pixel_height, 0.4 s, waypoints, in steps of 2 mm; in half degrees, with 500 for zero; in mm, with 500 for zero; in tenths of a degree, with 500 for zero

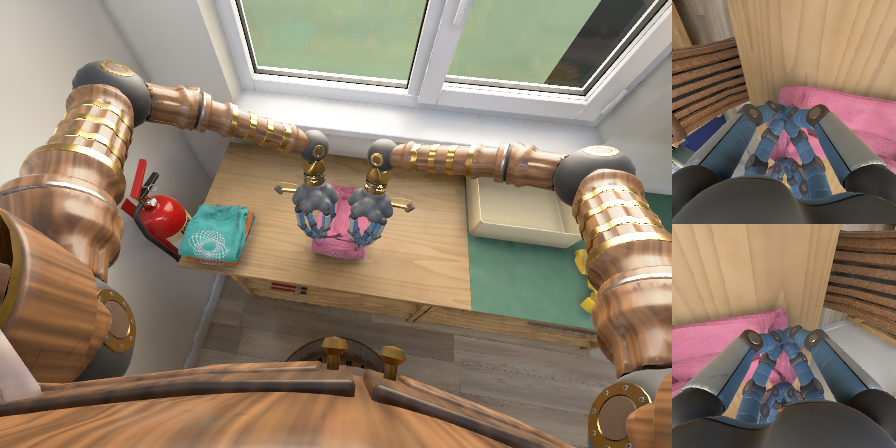R 81 847 398, -14 91 -40, -79 -35 -51, 2, tips 0 -9 179, 11 -2 180, -1 12 180, -15 0 179. L -60 846 420, 0 90 -43, -58 35 74, 0, tips 0 9 179, 11 2 179, -2 -11 180, -13 -3 177. Base. Camera 1776, 0 88 47, 100 0 0

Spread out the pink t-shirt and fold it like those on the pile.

R361236464499500500498t500527481i460501468m501460469r538500472 L316230464499500500499t500474482i461498470m502539470r532503476 B500500500
